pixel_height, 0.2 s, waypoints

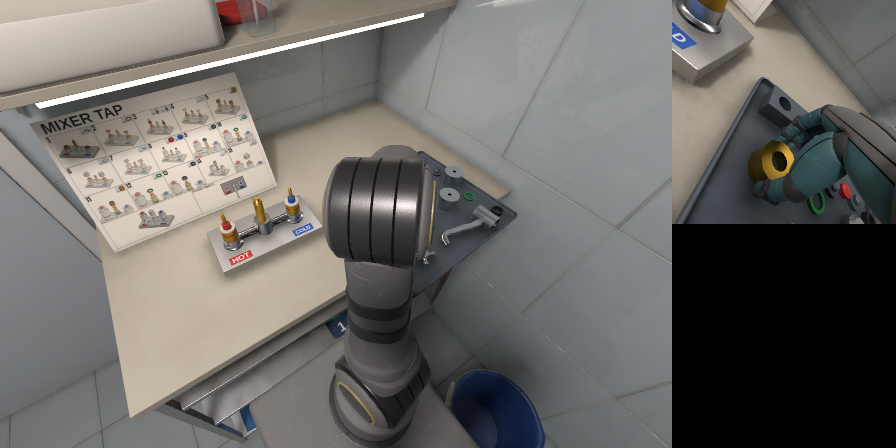R 76 568 506, 0 100 1, -39 -1 92, 39, tips 13 9 105, 20 61 105, 6 61 105. Base. Head -34 50. Camera 591, 0 76 64, 100 0 0

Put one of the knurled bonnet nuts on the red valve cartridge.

R365214025500500501483t501512499i500497499m500495499 B500500500 E499500
